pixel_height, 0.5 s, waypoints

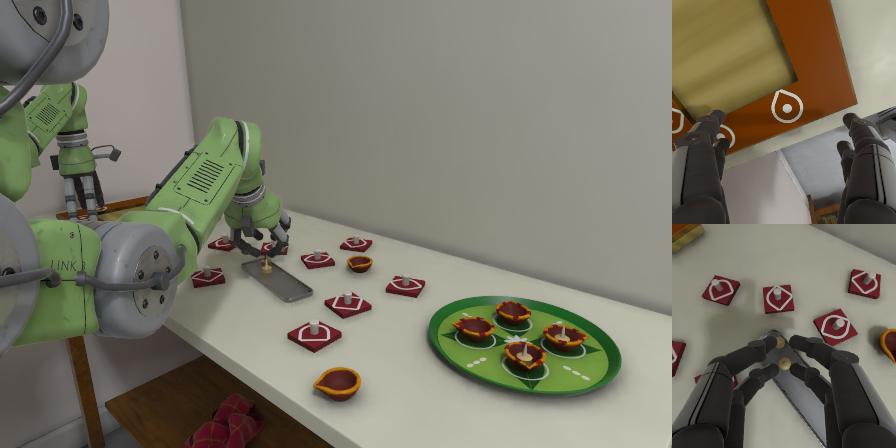R -135 298 815, 5 79 61, 100 0 -8, 13, tips 18 -15 147, 18 14 147, -18 14 147, -18 -14 146. L -567 293 1025, 2 100 4, 34 3 -94, 126, tips 18 74 147, 18 -74 147, -18 -74 147, -18 74 147. Base. Camera 360, 0 31 95, 100 1 0

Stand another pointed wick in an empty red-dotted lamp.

R266252039500500500505t500498500i500503500m500503500r500496500 L088211067500500500500 B500500500
